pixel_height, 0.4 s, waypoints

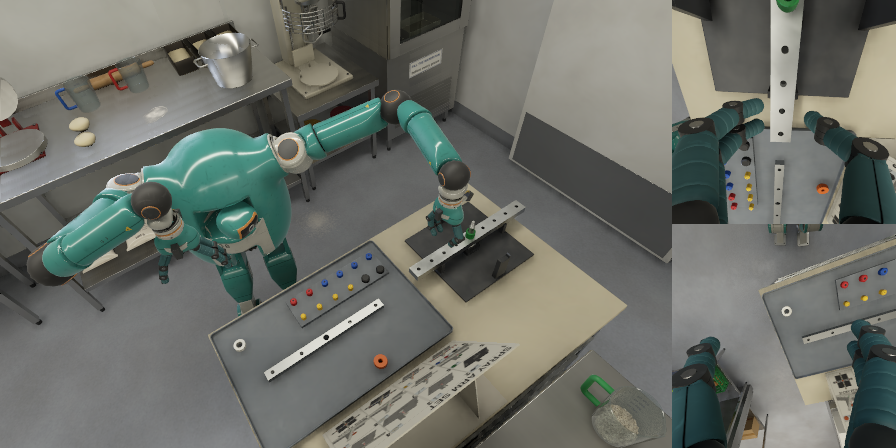R -408 771 537, 0 100 0, 96 0 29, 126, tips 0 -75 146, 12 74 147, -12 74 147. L 209 942 718, 0 100 0, 54 0 -84, 40, tips 0 29 145, 12 -28 146, -12 -28 146. Base. Camera 1099, -8 76 64, 99 10 0

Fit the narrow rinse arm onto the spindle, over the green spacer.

R195268328 L415257136500500501499t500500500i500500500m500500500
